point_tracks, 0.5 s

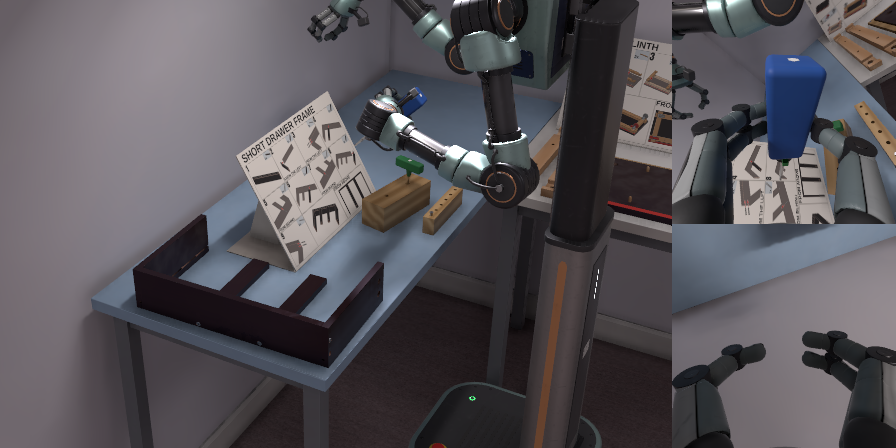R -41 -478 2589, -58 69 42, -51 9 -85, 36, tips 0 -27 129, 12 26 131, -12 26 131. L 150 -269 2339, 28 -21 94, 59 80 0, 35, tips 0 29 146, 12 -23 145, -12 -23 144. Base. Camera 1270, 0 -86 -51
0: (346.5, 1.8, 2.538)
1: (324.7, 39.0, 2.613)
2: (313.5, 37.6, 2.565)
3: (0.000, -0.027, 0.129)
4: (0.012, 0.026, 0.131)
5: (-0.012, 0.026, 0.131)
10: (387.6, 113.5, 2.227)
11: (406.2, 117.6, 2.339)
12: (392.2, 98.6, 2.339)
13: (0.000, 0.029, 0.146)
14: (0.012, -0.023, 0.145)
15: (-0.012, -0.023, 0.144)
base: (0.000, 0.000, 0.000)

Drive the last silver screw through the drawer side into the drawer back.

0: (346.6, 1.7, 2.538)
1: (324.9, 38.9, 2.613)
2: (313.6, 37.5, 2.565)
10: (412.7, 141.6, 2.237)
11: (439.3, 135.8, 2.335)
12: (423.3, 131.1, 2.349)
13: (0.000, -0.010, 0.128)
14: (0.012, 0.009, 0.129)
15: (-0.012, 0.010, 0.128)
